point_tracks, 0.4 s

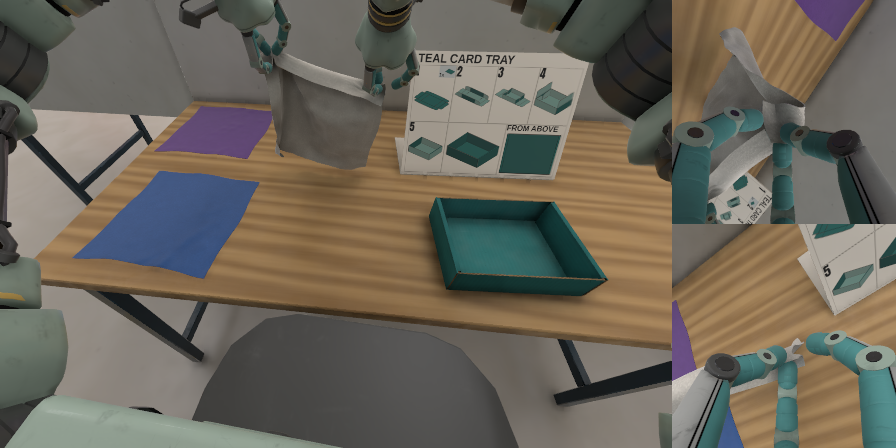R 87 -279 523, 8 11 99, 40 91 -13, 16, tips 0 -6 145, 26 15 146, -8 9 146. L -128 -331 508, 8 10 99, -80 -59 12, 15, tips 0 5 144, 25 -15 146, -10 -7 145. Base. Head 9 49. Camera 1279, 0 -66 -75
0: (385.6, 30.5, 0.404)
1: (375.3, 73.1, 0.525)
2: (383.0, 88.4, 0.521)
3: (0.000, -0.006, 0.145)
4: (0.026, 0.015, 0.146)
5: (-0.008, 0.009, 0.146)
10: (240.8, -11.7, 0.389)
11: (260.7, 45.1, 0.510)
12: (274.8, 54.3, 0.506)
13: (0.000, 0.005, 0.144)
14: (0.025, -0.015, 0.146)
15: (-0.010, -0.007, 0.145)
base: (0.000, 0.000, 0.000)
head: (0.149, 0.849)

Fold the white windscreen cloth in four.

0: (394.0, 58.6, 0.420)
1: (383.1, 101.0, 0.540)
2: (387.5, 109.5, 0.536)
3: (0.000, 0.000, 0.142)
4: (0.026, 0.016, 0.146)
5: (-0.001, 0.000, 0.141)
10: (254.8, 18.9, 0.406)
11: (273.1, 73.2, 0.525)
12: (280.9, 78.3, 0.522)
13: (0.000, -0.002, 0.141)
14: (0.026, -0.015, 0.147)
15: (-0.001, 0.000, 0.140)
head: (0.152, 0.850)
